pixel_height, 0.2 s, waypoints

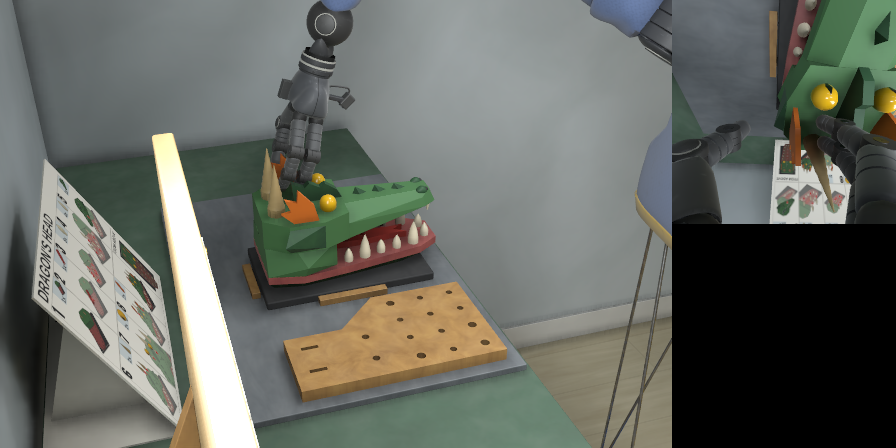R -109 614 1304, -33 94 -11, 28 -2 -96, 89, tips 0 -57 177, 15 51 178, -15 57 178. Base. Camera 809, -2 49 87, 100 3 0

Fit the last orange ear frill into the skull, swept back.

R285165201501500500519t500500500i500527496m500509499 B500500500
